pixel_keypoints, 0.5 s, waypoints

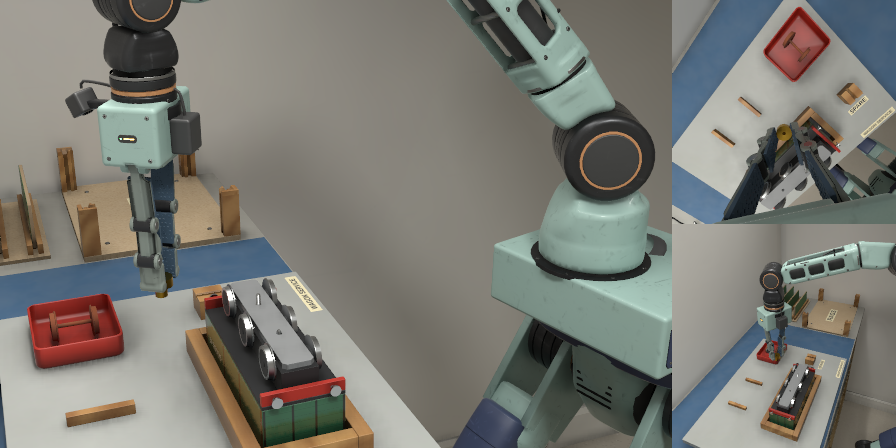R -186 43 983, 1 93 38, 20 -37 91, 25. Base. Camera 568, 0 -93 -37

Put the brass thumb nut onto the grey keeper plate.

R400369490406546492407523489 B500500500
